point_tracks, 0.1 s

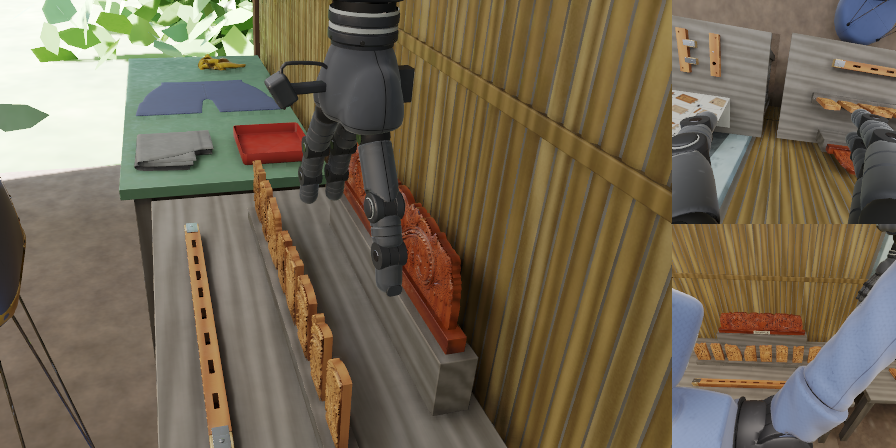R 15 -1 613, -4 87 49, -35 -47 81, 152, tips 0 -92 177, 15 90 178, -15 90 178. Base. Camera 898, 4 -88 -48
0: (357.5, 104.8, 0.555)
1: (386.4, 267.8, 0.543)
2: (321.9, 185.4, 0.683)
3: (0.000, -0.092, 0.177)
4: (0.015, 0.090, 0.178)
5: (-0.015, 0.090, 0.178)
base: (0.000, 0.000, 0.000)

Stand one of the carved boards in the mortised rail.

0: (349.2, 110.6, 0.548)
1: (380.6, 268.5, 0.556)
2: (321.8, 184.1, 0.677)
3: (0.000, -0.080, 0.177)
4: (0.015, 0.078, 0.178)
5: (-0.015, 0.078, 0.178)
